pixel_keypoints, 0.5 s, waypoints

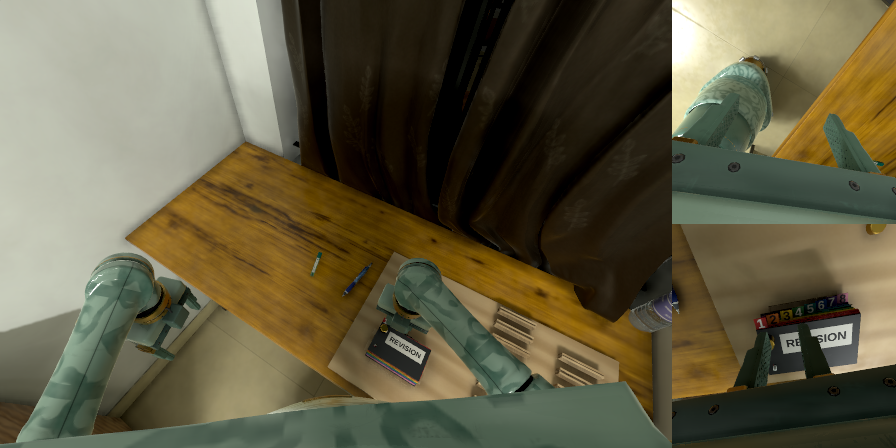R 144 230 688, 0 60 80, 88 39 -29, 30. L -313 212 601, -1 60 80, 23 -78 59, 91. Base. Camera 1541, 0 -60 -80

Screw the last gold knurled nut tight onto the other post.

R611613508587652485603635528 L317621500 B500500500
